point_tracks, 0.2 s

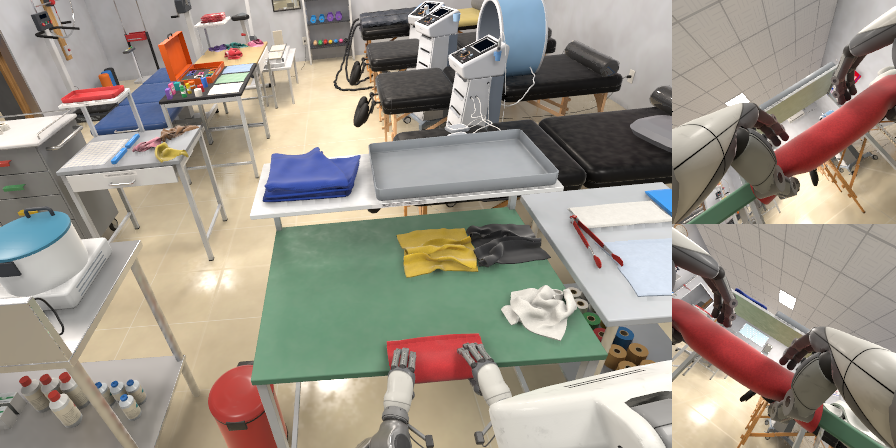R 357 384 1191, -16 -5 99, -23 -97 -9, 60, tips 12 12 134, 24 88 135, 7 89 135, -11 89 131. L 200 398 1197, 24 -9 97, -4 99 10, 59, tips 12 -13 134, 25 -88 135, 7 -88 135, -11 -89 131. Base. Camera 1028, -10 -81 -57
0: (487.3, 381.2, 1.072)
1: (468.1, 376.9, 1.194)
2: (462.3, 349.3, 1.187)
3: (0.012, 0.012, 0.134)
4: (0.024, 0.088, 0.135)
5: (0.007, 0.089, 0.135)
6: (-0.011, 0.089, 0.131)
10: (403.7, 387.3, 1.081)
11: (406.6, 381.1, 1.201)
12: (408.4, 353.5, 1.193)
13: (0.012, -0.013, 0.134)
14: (0.025, -0.088, 0.135)
15: (0.007, -0.088, 0.135)
16: (-0.011, -0.089, 0.131)
base: (0.000, 0.000, 0.000)

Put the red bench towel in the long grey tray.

0: (488.0, 381.6, 1.069)
1: (468.4, 375.9, 1.190)
2: (463.1, 351.1, 1.184)
3: (0.013, 0.015, 0.134)
4: (0.024, 0.083, 0.135)
5: (0.007, 0.084, 0.135)
6: (-0.011, 0.084, 0.131)
10: (403.7, 387.6, 1.078)
11: (406.6, 380.0, 1.198)
12: (408.2, 355.2, 1.190)
13: (0.013, -0.017, 0.134)
14: (0.025, -0.083, 0.135)
15: (0.007, -0.084, 0.135)
16: (-0.011, -0.084, 0.131)
